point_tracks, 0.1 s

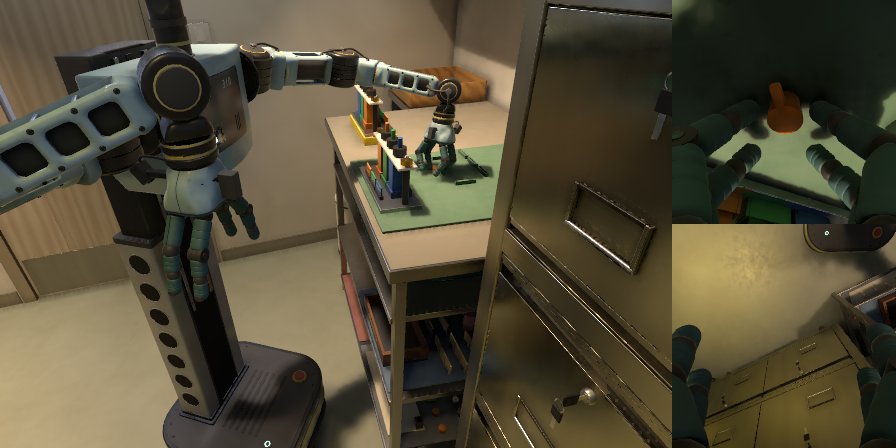R -156 41 543, 6 85 52, 31 -51 80, 112, tips 19 -66 131, 19 66 131, -19 66 131, -19 -66 131. L 285 -162 1215, -10 91 40, 63 37 -68, 34, tips 18 25 131, 19 -25 131, -19 -26 131, -19 25 131. Base. Camera 1402, -6 -85 -52
0: (194.9, 170.6, 0.480)
1: (186.1, 286.5, 0.490)
2: (241.0, 228.4, 0.595)
3: (0.019, -0.066, 0.131)
4: (0.019, 0.066, 0.131)
5: (-0.019, 0.066, 0.131)
6: (-0.019, -0.066, 0.131)
10: (440.6, 126.6, 1.166)
11: (439.6, 170.3, 1.197)
12: (425.1, 165.1, 1.233)
13: (0.018, 0.025, 0.131)
14: (0.019, -0.025, 0.131)
15: (-0.019, -0.026, 0.131)
16: (-0.019, 0.025, 0.131)
base: (0.000, 0.000, 0.000)

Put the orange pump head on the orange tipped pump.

0: (194.9, 170.6, 0.480)
1: (185.9, 286.5, 0.490)
2: (240.8, 228.4, 0.595)
10: (440.6, 126.6, 1.166)
11: (439.2, 170.1, 1.198)
12: (425.4, 165.2, 1.232)
13: (0.018, 0.020, 0.131)
14: (0.019, -0.019, 0.131)
15: (-0.019, -0.020, 0.131)
16: (-0.019, 0.020, 0.131)
